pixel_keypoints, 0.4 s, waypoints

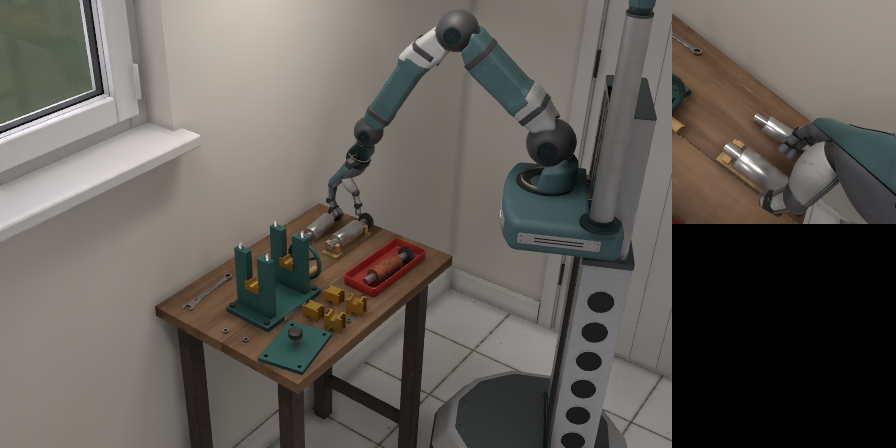R 30 -35 2308, 20 95 23, -73 -1 68, 57, tips 15 11 124, 23 83 125, 7 83 125. Base. Camera 1266, 0 -85 -52

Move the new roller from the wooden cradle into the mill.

R503422505522488503499486506t500500500i500500500m500500500 B500500500
